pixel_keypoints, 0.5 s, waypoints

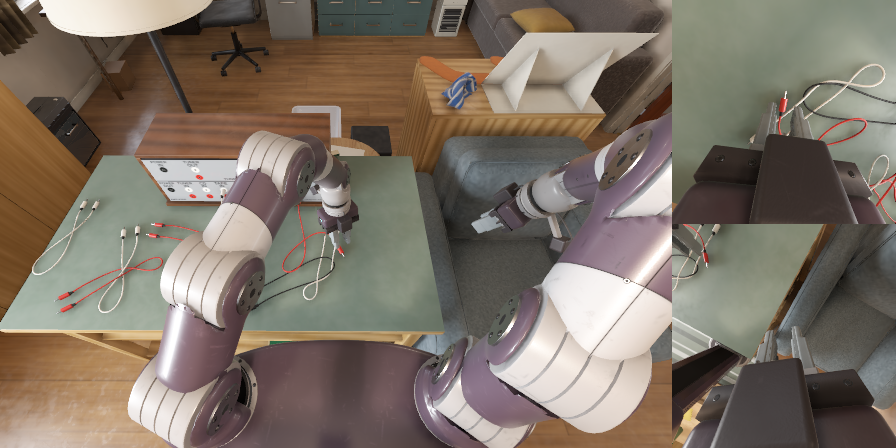R 330 -4 671, -24 29 93, 78 -52 36, 24. L 14 45 837, 9 69 72, -88 39 -27, 23. Base. Head 0 55. Camera 783, 0 -56 -83

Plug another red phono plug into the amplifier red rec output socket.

R696470494644505495656489496 L500477510498528508511519508 B500500500
